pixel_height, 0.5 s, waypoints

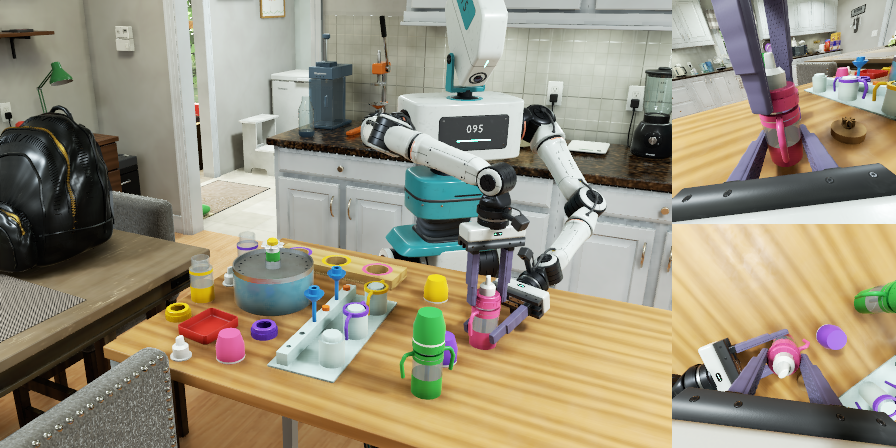R 320 601 1229, 0 100 0, -97 0 -25, 59. L 315 681 1225, -72 27 -64, -66 0 75, 56. Base. Camera 715, 0 33 94, 100 0 0

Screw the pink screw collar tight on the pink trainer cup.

R486296114500617500490 L481330035500500500492 B500500500
